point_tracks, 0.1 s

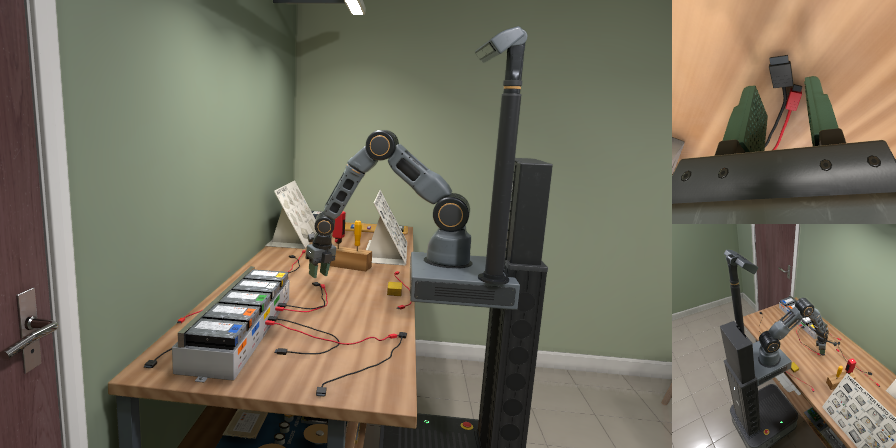R -63 174 1854, -13 93 33, 81 -9 58, 37. Base. Camera 598, 3 -98 -20
0: (321.5, 240.6, 1.814)
1: (310.9, 272.4, 1.837)
2: (324.0, 270.1, 1.870)
base: (0.000, 0.000, 0.000)

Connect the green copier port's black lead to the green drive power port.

0: (320.1, 241.9, 1.819)
1: (310.7, 273.4, 1.846)
2: (321.6, 271.5, 1.872)
